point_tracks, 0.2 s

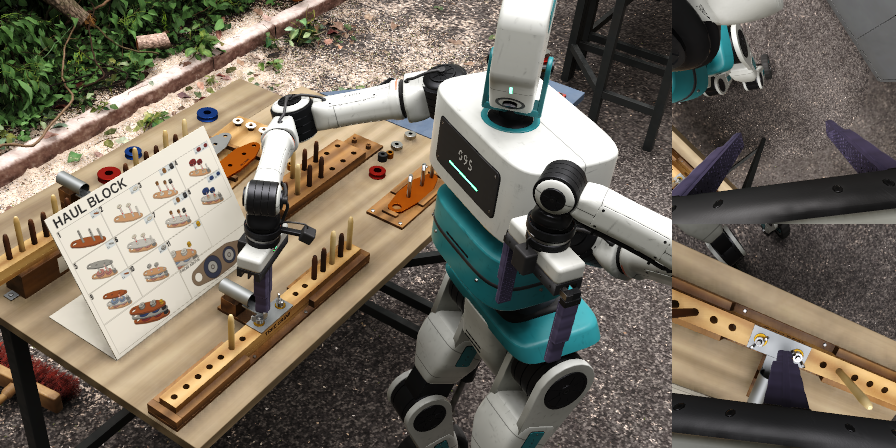R -142 158 1825, -5 79 61, -36 56 -75, 0. L 296 153 1454, -5 79 61, 40 58 -71, 128. Base. Camera 1319, 5 -79 -61
0: (262.1, 257.0, 1.752)
1: (264.0, 301.4, 1.833)
2: (259.7, 307.8, 1.818)
10: (540.8, 263.1, 1.380)
11: (554.0, 354.8, 1.401)
12: (501.5, 292.3, 1.507)
base: (0.000, 0.000, 0.000)

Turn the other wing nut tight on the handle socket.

0: (270.2, 262.2, 1.741)
1: (272.2, 306.6, 1.822)
2: (267.9, 313.1, 1.807)
10: (541.1, 263.1, 1.381)
11: (554.3, 354.8, 1.401)
12: (501.8, 292.3, 1.507)
